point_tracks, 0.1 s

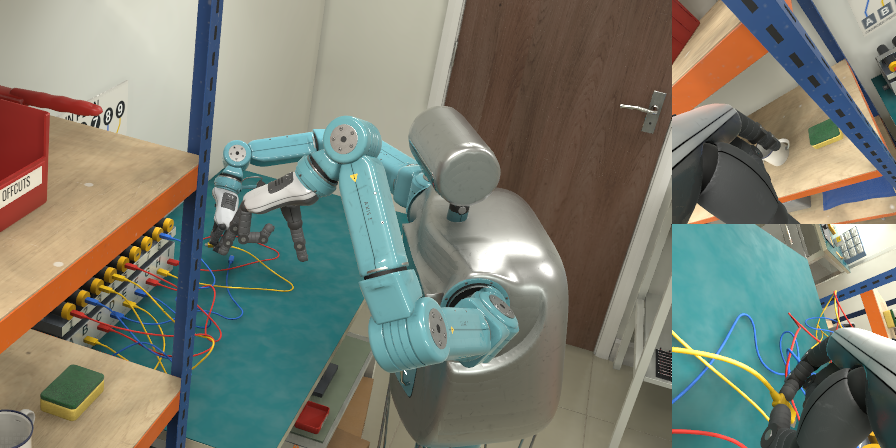R -290 56 2119, -45 82 37, 18 48 -86, 0, tips 18 37 105, 19 57 107, 7 45 63. L -108 40 1345, -14 88 46, 99 8 14, 72, tips 15 12 123, 16 -105 124, 6 -44 74. Base. Camera 1938, 14 -88 -46
0: (232.2, 204.7, 2.075)
1: (211.2, 244.7, 2.127)
2: (211.7, 249.0, 2.110)
3: (0.018, 0.037, 0.105)
4: (0.019, 0.057, 0.107)
5: (0.007, 0.045, 0.063)
10: (270.9, 177.5, 1.290)
11: (292.9, 252.6, 1.352)
12: (231.3, 247.8, 1.339)
13: (0.015, 0.012, 0.123)
14: (0.016, -0.105, 0.124)
15: (0.006, -0.044, 0.074)
base: (0.000, 0.000, 0.000)

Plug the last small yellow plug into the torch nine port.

0: (225.9, 200.7, 2.059)
1: (206.2, 239.5, 2.120)
2: (204.7, 243.6, 2.102)
3: (0.020, 0.053, 0.095)
4: (0.022, 0.042, 0.097)
5: (0.007, 0.044, 0.063)
10: (270.9, 177.7, 1.290)
11: (293.0, 252.8, 1.352)
12: (231.2, 247.9, 1.339)
14: (0.016, -0.106, 0.124)
